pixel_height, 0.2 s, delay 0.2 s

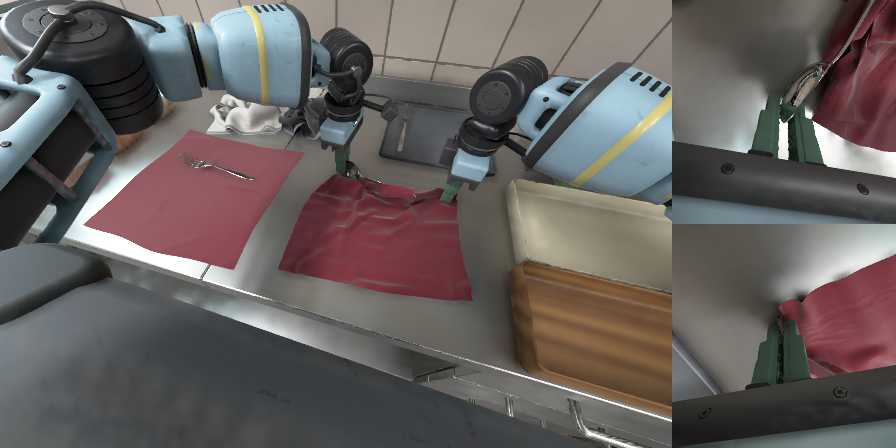R 230 373 342, -1 100 1, -39 0 -92, 2. L 15 370 432, 1 100 0, -38 0 -92, 9. Base. Head 17 54. Camera 392, 0 81 58, 100 0 0

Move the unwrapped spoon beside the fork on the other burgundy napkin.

R447193019500500500499 L339162023506500497491 B500500500
